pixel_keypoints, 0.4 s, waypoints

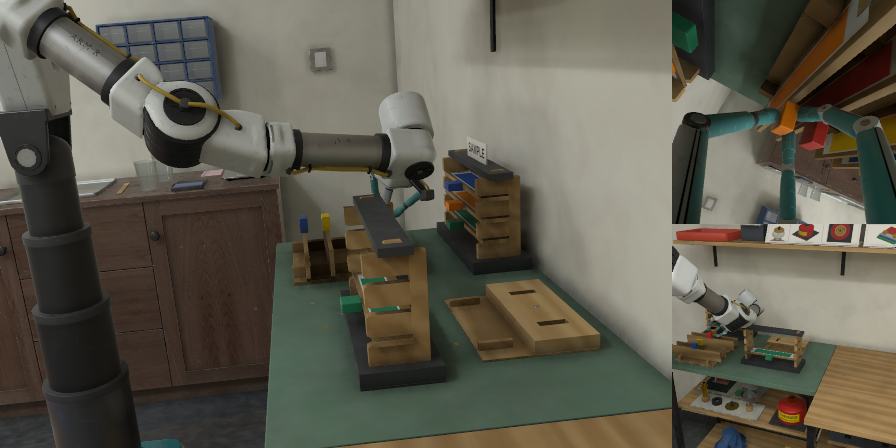R 107 -20 1291, -2 51 86, -99 9 -7, 18, tips 0 -12 198, 12 11 201, -12 13 201. Base. Camera 1215, -8 -96 -26

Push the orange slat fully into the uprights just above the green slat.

R558433500559482500544485500t500525489i485472491m513471492 B500500500
